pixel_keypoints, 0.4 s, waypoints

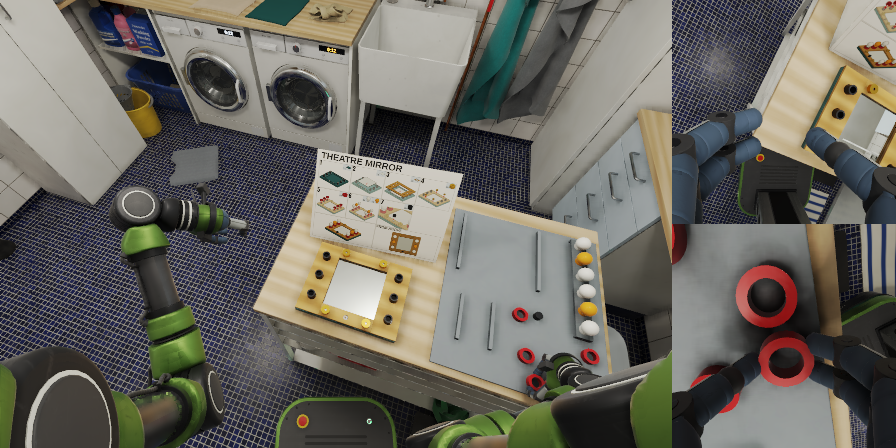R 517 406 851, -1 55 83, -42 75 -50, 30, tips 0 -23 144, 12 24 146, -12 24 146. L -249 24 793, 19 27 94, 98 -16 -15, 32, tips 0 25 146, 12 -24 147, -12 -24 146. Base. Head 0 57. Camera 967, 0 -54 -84

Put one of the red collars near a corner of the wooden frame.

R725707446695710451695732457t500509498i500491498m500490497 L368492500404511501387516499t500500500i500500500m500500500
